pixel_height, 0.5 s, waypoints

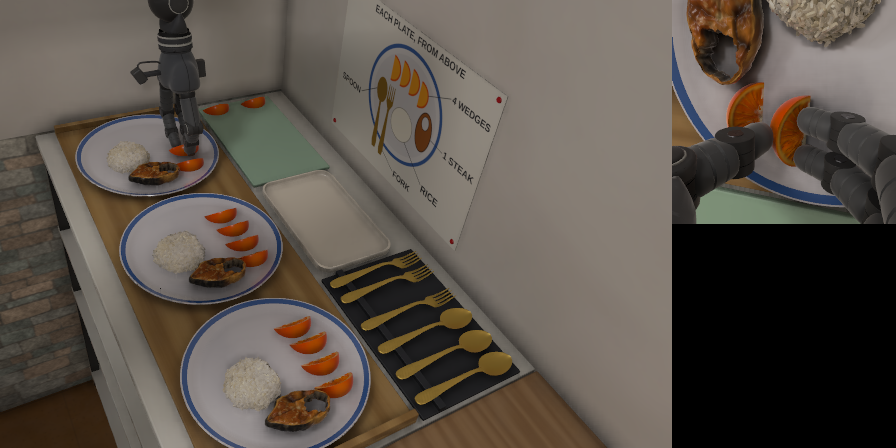R -203 726 1026, 10 98 -19, -49 21 84, 15, tips 0 -19 177, 15 19 178, -15 19 178. Base. Camera 771, 8 66 75, 99 -12 0

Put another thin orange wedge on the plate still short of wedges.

R185142039501499500485t500504499i500497499m500496499 B500500500
